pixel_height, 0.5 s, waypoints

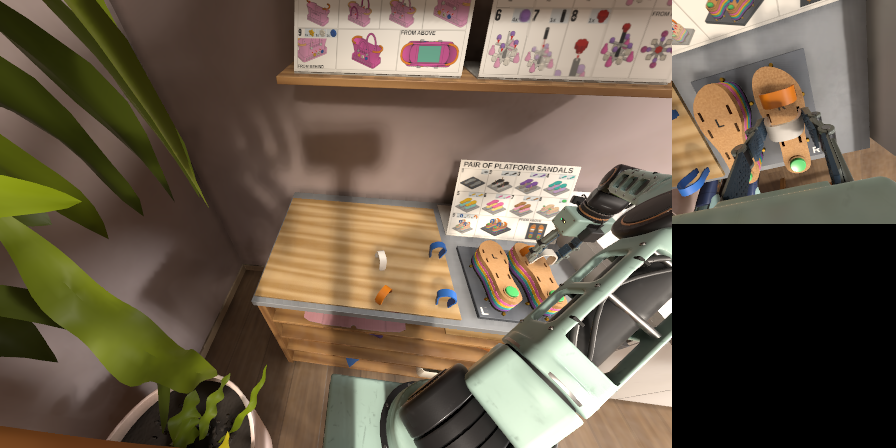R 656 585 430, 0 100 1, 99 1 -12, 60. Base. Camera 714, 0 72 70, 100 0 0

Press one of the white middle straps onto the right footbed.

R540257114500500500491 B500500500
